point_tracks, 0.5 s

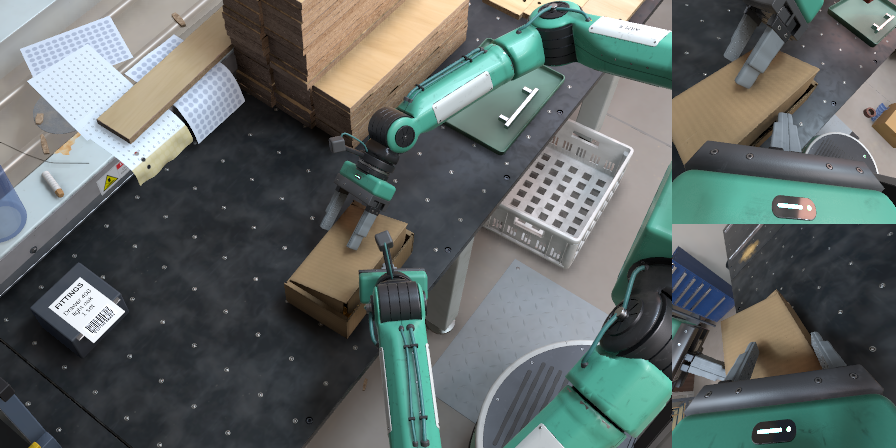R 8 16 1605, -45 88 14, -55 -40 74, 78. L 93 82 1564, -2 -21 98, 100 -3 1, 0. Base. Camera 2308, -2 -54 -84
0: (369.7, 173.0, 1.589)
1: (354.8, 242.8, 1.569)
2: (324.9, 221.1, 1.641)
10: (392.8, 288.5, 1.447)
11: (392.9, 269.0, 1.564)
12: (381.6, 269.4, 1.564)
base: (0.000, 0.000, 0.000)

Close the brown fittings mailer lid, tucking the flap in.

0: (372.7, 178.3, 1.606)
1: (361.6, 248.3, 1.596)
2: (325.3, 224.8, 1.650)
10: (398.4, 305.3, 1.415)
11: (397.9, 283.8, 1.533)
12: (386.3, 284.2, 1.532)
